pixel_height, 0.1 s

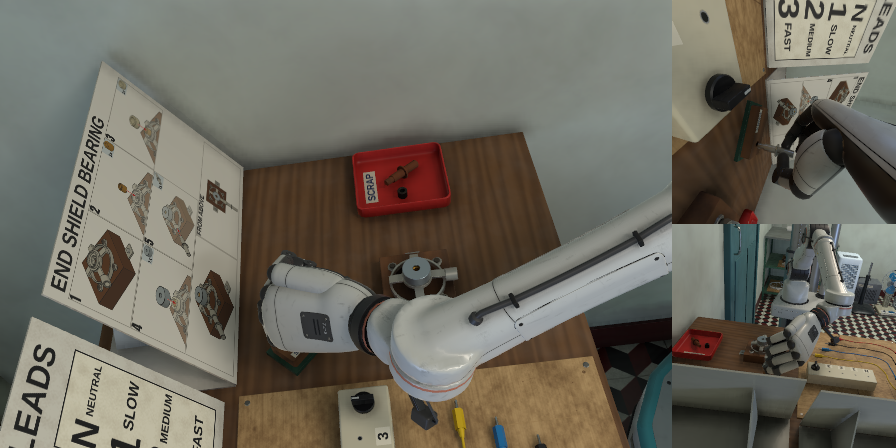R -142 755 527, -9 54 84, -100 -2 -9, 0, tips 25 51 154, 26 80 156, 9 62 96, -14 57 86, -30 58 77. Base. Camera 835, -11 76 64, 99 14 0

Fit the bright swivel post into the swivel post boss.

R318282096496502502500t501511495i502489494m500500496r499501496l500501497 B500500500
